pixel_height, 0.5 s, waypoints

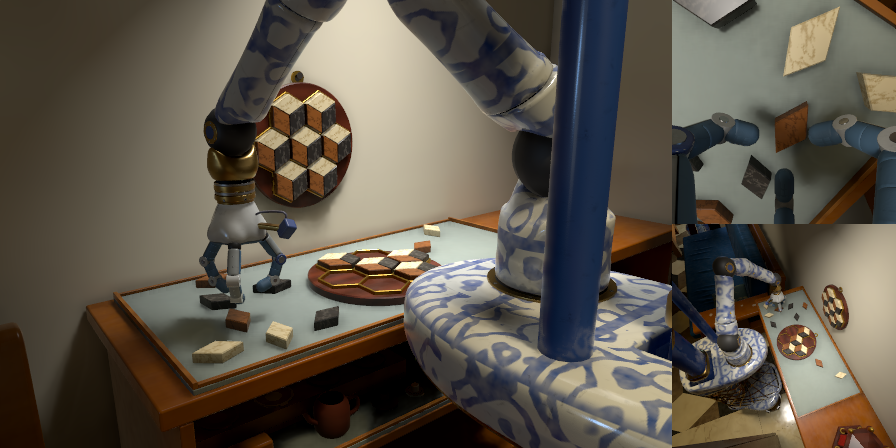R -152 318 798, 0 100 -1, -85 0 -52, 47, tips 0 -32 133, 27 16 133, -27 16 133. Base. Camera 374, -1 25 97, 100 3 0

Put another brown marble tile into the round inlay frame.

R235303046500497500501t500500500i500501500m500500500 B500500500
